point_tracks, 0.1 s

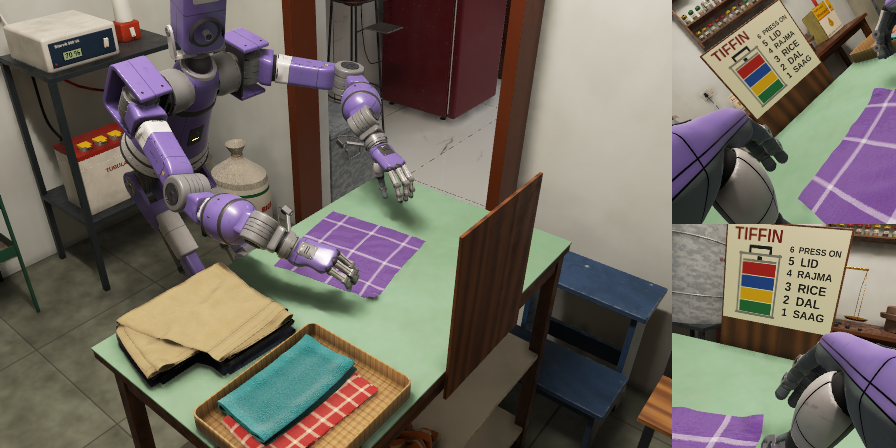R 21 117 1480, 58 58 57, 69 2 -72, 36, tips 15 21 124, 21 72 126, 4 73 125, -13 72 121. L 151 -75 1710, 22 94 25, -44 -14 89, 69, tips 15 -5 124, 21 -89 125, 4 -89 125, -13 -90 122. Base. Camera 1766, -2 -84 -54
0: (313.1, 244.7, 1.411)
1: (335.8, 273.4, 1.500)
2: (353.2, 275.3, 1.459)
3: (0.015, 0.021, 0.124)
4: (0.021, 0.072, 0.126)
5: (0.004, 0.073, 0.125)
6: (-0.013, 0.072, 0.121)
10: (383.0, 150.6, 1.680)
11: (383.6, 193.0, 1.750)
12: (401.1, 196.4, 1.671)
13: (0.015, -0.005, 0.124)
14: (0.021, -0.089, 0.125)
15: (0.004, -0.089, 0.125)
16: (-0.013, -0.090, 0.122)
base: (0.000, 0.000, 0.000)

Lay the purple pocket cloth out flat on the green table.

0: (309.2, 235.4, 1.408)
1: (330.2, 266.2, 1.497)
2: (347.8, 268.3, 1.457)
3: (0.015, 0.020, 0.125)
5: (0.004, 0.072, 0.125)
6: (-0.013, 0.072, 0.122)
10: (379.8, 149.1, 1.680)
11: (378.9, 190.3, 1.756)
12: (396.1, 195.6, 1.678)
16: (-0.013, -0.089, 0.122)
